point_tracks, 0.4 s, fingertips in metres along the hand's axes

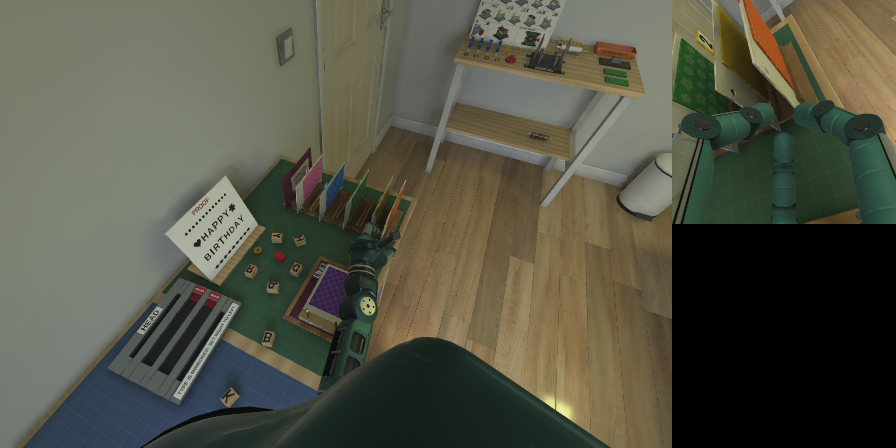R 111 39 836, 35 -31 88, 22 94 25, 20, tips 0 -18 153, 16 9 152, -16 9 152. Base. Head -52 52. Camera 768, 0 -62 -78
0: (364.6, 255.7, 0.730)
1: (374.9, 230.7, 0.831)
2: (377.6, 244.4, 0.841)
3 thumb: (0.000, -0.018, 0.153)
4 index: (0.016, 0.009, 0.152)
5 middle: (-0.016, 0.009, 0.152)
base: (0.000, 0.000, 0.000)
head: (-0.899, 0.902)

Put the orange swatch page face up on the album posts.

0: (369.1, 249.1, 0.767)
1: (378.4, 225.9, 0.868)
2: (381.2, 239.1, 0.878)
4 index: (0.016, 0.010, 0.153)
